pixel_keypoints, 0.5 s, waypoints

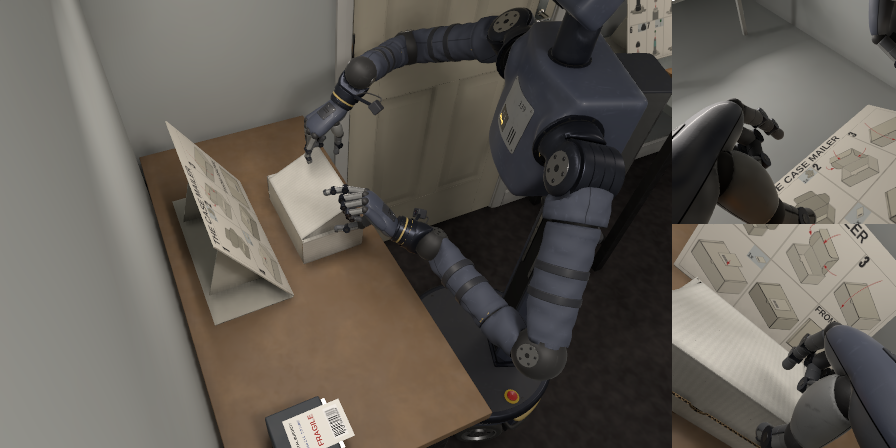R -33 -173 1334, -4 67 74, -87 34 -35, 40, tips 15 9 124, 15 84 125, 6 44 74, -10 40 66, -21 39 59. L -3 -30 1166, -95 12 27, 25 83 49, 52, tips 15 -1 124, 15 -93 125, 7 -44 74, -10 -41 66, -21 -39 60. Base. Camera 1068, 1 -66 -75

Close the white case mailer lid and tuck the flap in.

R489336503493394500475400500t500506501i500495500m500500500r500500500l500500500 L551468500502497499494459501t501501500i500500500m500500500r499500499l499500499 B500500500
